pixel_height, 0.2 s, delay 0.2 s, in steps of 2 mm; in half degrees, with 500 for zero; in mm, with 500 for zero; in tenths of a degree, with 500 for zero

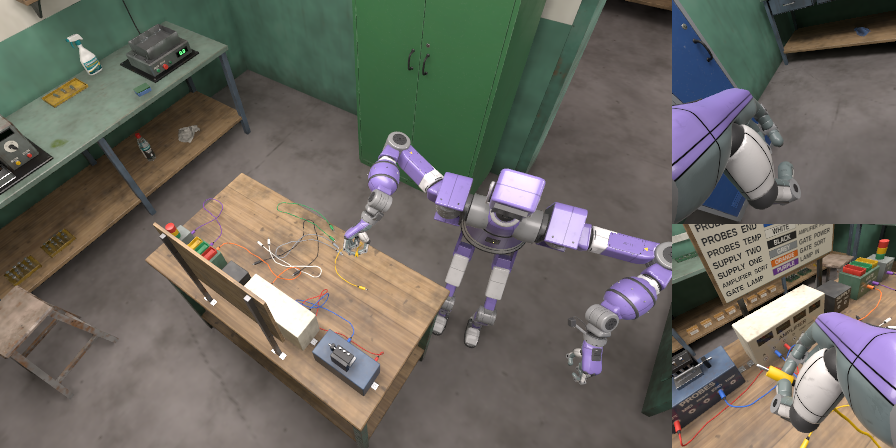R -25 1321 800, 7 76 -64, -99 10 1, 0, tips 18 36 105, 19 55 107, 6 45 62, -10 43 56. L 680 1485 416, -24 97 -1, -2 0 100, 11, tips 17 -28 106, 18 -66 108, 7 -43 74, -10 -40 66. Base. Camera 2427, -6 81 58, 100 8 0

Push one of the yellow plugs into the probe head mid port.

R363280519525515482501t503517491i504482486m500499501r500500500 L570369471500500500501t500501500i500500500m500499499r500500500 B500500500
